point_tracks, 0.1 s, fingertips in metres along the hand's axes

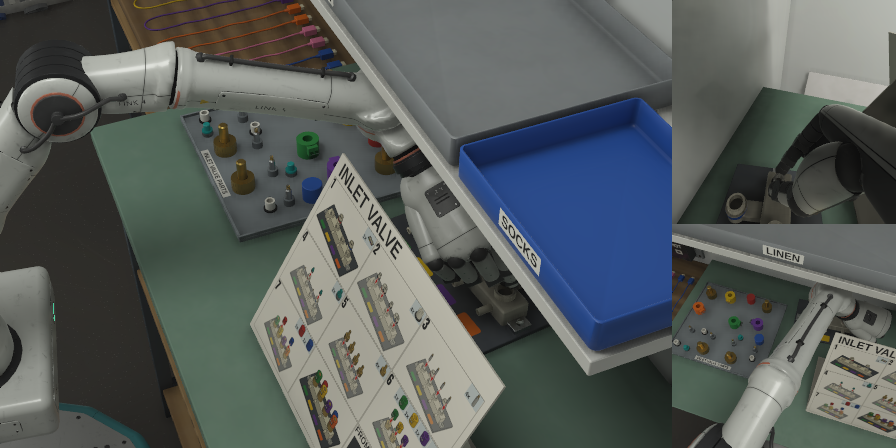R 233 64 1473, 47 58 66, 25 63 -73, 1, tips 21 51 177, 22 83 179, 9 64 89, -15 60 80, -31 60 72. Base. Camera 1130, -3 -74 -68
0: (470.4, 218.1, 1.393)
1: (500.9, 264.2, 1.480)
2: (506.5, 274.3, 1.465)
3 thumb: (0.021, 0.051, 0.177)
4 index: (0.022, 0.083, 0.179)
5 middle: (0.009, 0.064, 0.089)
6 ring: (-0.015, 0.060, 0.080)
7 little: (-0.031, 0.060, 0.072)
base: (0.000, 0.000, 0.000)

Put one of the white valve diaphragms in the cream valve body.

0: (472.8, 222.1, 1.393)
1: (501.7, 269.8, 1.480)
2: (507.0, 279.4, 1.465)
3 thumb: (0.022, 0.062, 0.174)
4 index: (0.024, 0.072, 0.176)
6 ring: (-0.015, 0.061, 0.080)
7 little: (-0.031, 0.059, 0.072)
